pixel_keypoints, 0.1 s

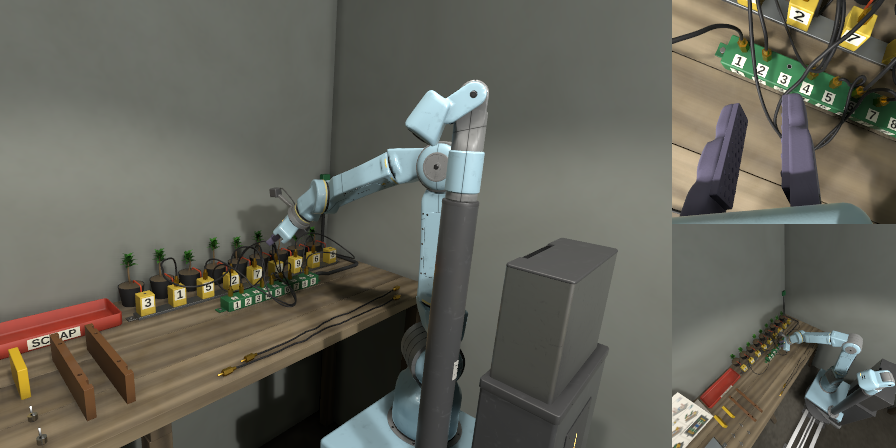R -167 34 1106, -71 53 47, 25 -43 87, 24. Base. Camera 510, 5 -97 -23

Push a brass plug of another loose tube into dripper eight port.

R477478511449523515454510514 B500500500
